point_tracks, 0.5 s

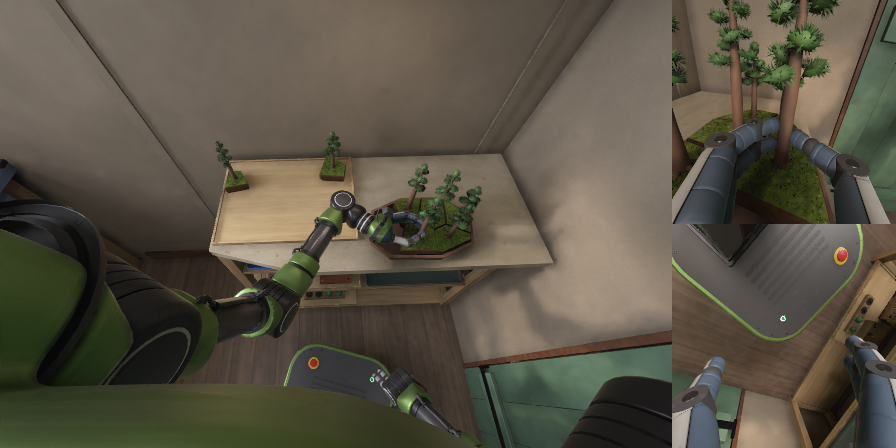R 188 585 931, -12 36 93, -57 -79 23, 126, tips 0 -75 146, 12 74 147, -12 74 147. L 242 14 772, 100 2 9, 3 85 -53, 10, tips 0 14 144, 12 -12 146, -12 -13 147. Camera 1626, 0 -51 -86
0: (401.6, 400.9, 0.820)
1: (402.8, 412.1, 0.915)
2: (376.6, 372.8, 0.948)
3: (0.000, -0.075, 0.146)
4: (0.012, 0.074, 0.147)
5: (-0.012, 0.074, 0.147)
10: (378.5, 227.2, 0.761)
11: (420.6, 232.4, 0.764)
12: (418.6, 223.6, 0.780)
13: (0.000, 0.014, 0.144)
14: (0.012, -0.012, 0.146)
15: (-0.012, -0.013, 0.147)

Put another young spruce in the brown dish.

0: (401.6, 401.0, 0.820)
1: (402.7, 412.2, 0.914)
2: (376.6, 372.8, 0.948)
10: (378.0, 228.9, 0.769)
11: (419.7, 234.2, 0.772)
12: (417.6, 225.2, 0.788)
13: (0.000, 0.015, 0.144)
14: (0.012, -0.014, 0.146)
15: (-0.012, -0.014, 0.147)
